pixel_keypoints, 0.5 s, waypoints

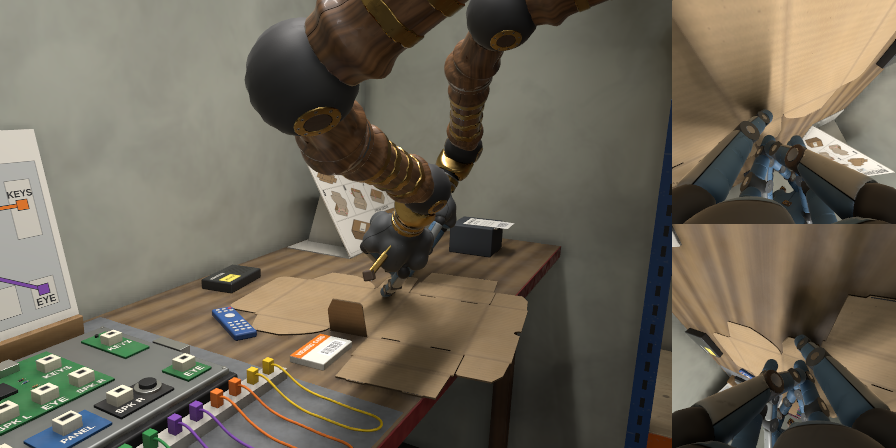R 139 76 1257, -50 86 -4, 42 20 -89, 0, tips 0 29 159, 30 6 190, -1 38 190, -32 4 190. L 91 98 1151, -18 55 82, -97 5 -24, 0, tips 0 -25 163, 32 -5 190, -1 -35 190, -32 -4 189. Base. Camera 401, 1 -98 -22

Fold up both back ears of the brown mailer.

R594454505564522512568524511t500502499i500500499m500498500 L561499476536550473545549476t500498499i500500500m500502499r500500500
